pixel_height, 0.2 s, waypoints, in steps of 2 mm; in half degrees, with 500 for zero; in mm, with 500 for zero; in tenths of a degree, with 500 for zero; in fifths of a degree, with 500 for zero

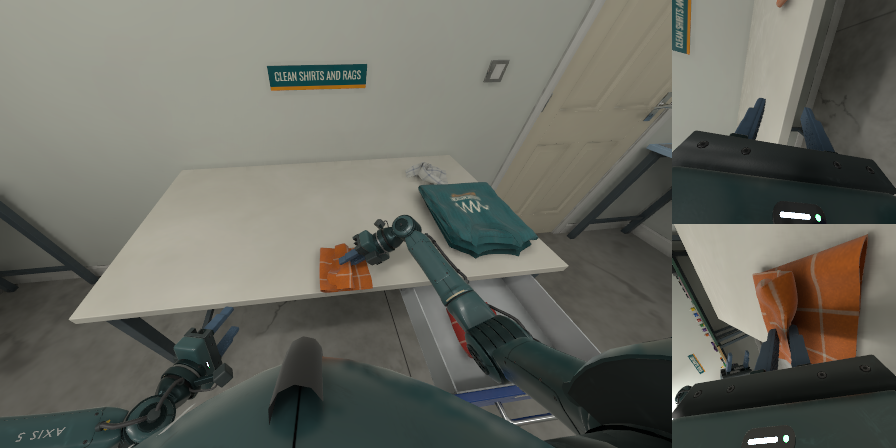R 29 546 418, -75 66 -1, 65 75 11, 16. L -253 535 232, 17 36 92, 6 93 -37, 51. Base. Head -7 43. Camera 1381, 0 68 73, 100 0 0

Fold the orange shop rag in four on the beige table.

R343260420500500500524 L229321423500500500500 E499500
